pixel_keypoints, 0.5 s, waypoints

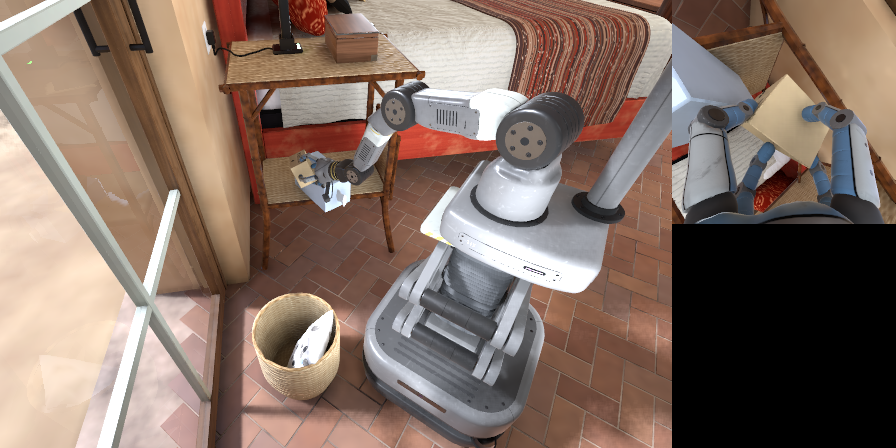R -92 -179 1163, -69 -11 71, -40 -76 -51, 73, tips 0 -45 123, 34 0 122, 0 42 123, -24 0 119. Camera 1171, 0 -73 -68

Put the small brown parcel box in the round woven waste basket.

R494414484475429482463399488t499521495i494495499m491476493r511495496
